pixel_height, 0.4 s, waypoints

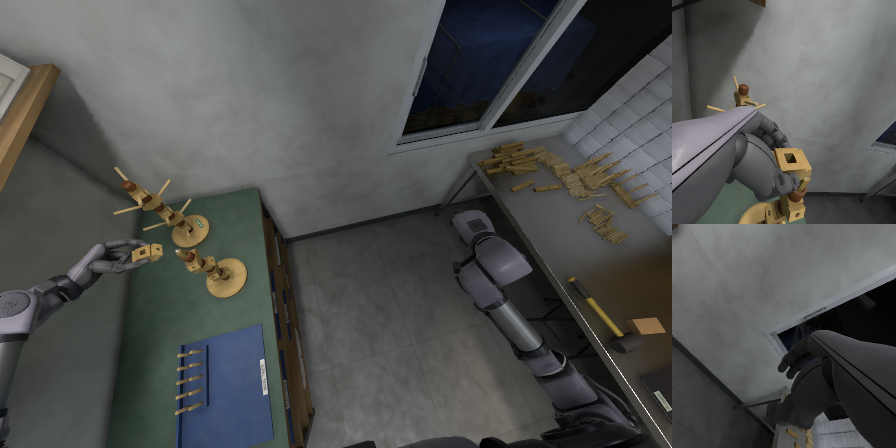R 371 615 281, 34 90 26, -27 -18 95, 43, tips 15 18 124, 23 76 125, 5 76 125, -11 40 66, -27 38 59. L -526 585 198, 74 58 33, 41 -1 -91, 29, tips 15 -24 124, 22 -68 125, 5 -68 125, -12 -43 56, -28 -41 51. Base. Camera 985, 0 90 44, 100 0 0

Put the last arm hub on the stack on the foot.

R458230370500500500501t500500500i500500500r500501499l500500500 L165245396501500500486t503483496i499507498m500509496r500500500l500500500 B500500500
